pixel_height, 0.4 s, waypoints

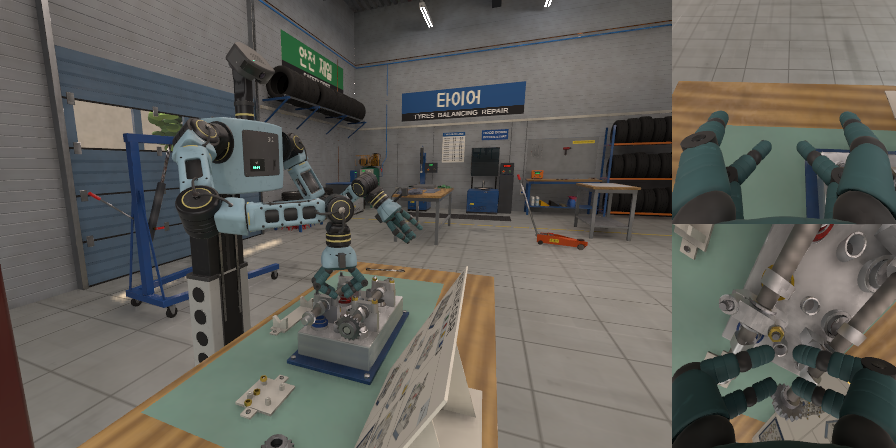R 5 319 781, 1 100 -2, 99 -1 15, 15, tips 19 -16 109, 19 15 109, -19 15 109, -19 -15 109. L 237 218 1058, 66 71 -26, -38 2 -92, 112, tips 19 66 131, 19 -66 131, -19 -22 132, -19 23 131. Base. Camera 463, 0 17 99, 100 1 0

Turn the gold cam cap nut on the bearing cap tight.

R343295144486374488499t500500500i500500500m500500500r500500500 L410233245500500500500t500500499i500500500m500500500r500500500 B500500500
